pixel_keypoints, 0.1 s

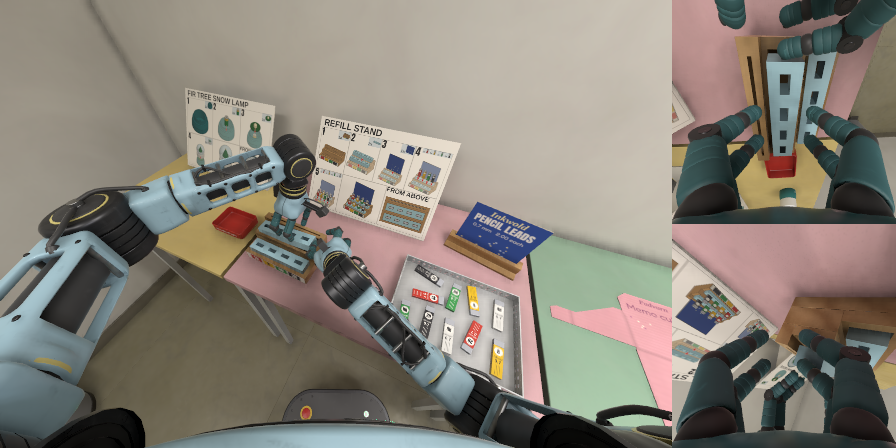R -25 52 604, -20 -23 95, -77 64 -1, 30, tips 19 -23 131, 19 23 131, -19 22 131, -19 -23 131. L -119 7 603, -17 61 77, -43 65 -62, 45, tips 19 30 131, 19 -31 131, -19 -31 131, -19 31 131. Base. Head 1 49. Camera 585, 0 -65 -76

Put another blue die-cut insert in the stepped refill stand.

R498558523498523519482542519t500500500i500500500m500507502r500500501 L456450485448510491461489483t500500500i500501500m500500500r500500500 B500500500
